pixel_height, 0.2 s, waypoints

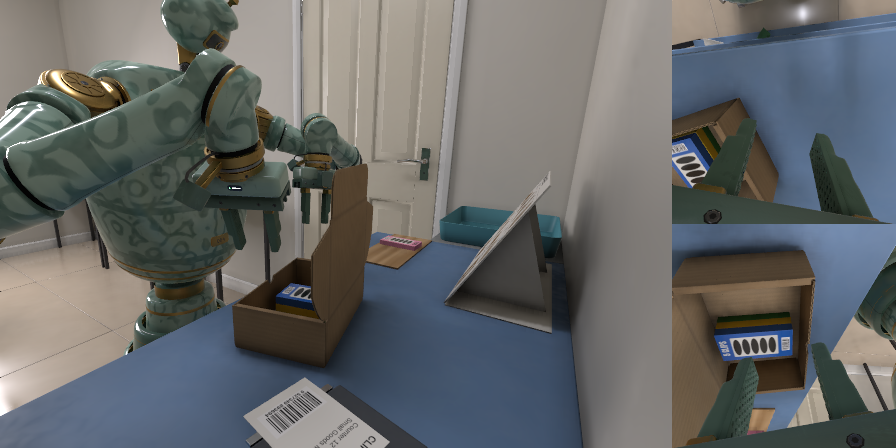R -113 144 466, 6 91 41, -99 0 14, 44. L -47 183 784, -2 98 -17, 80 12 59, 44. Base. Camera 328, 0 24 97, 100 -2 0

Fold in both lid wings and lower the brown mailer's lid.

R265250166 L317217147497506498514 B500500500
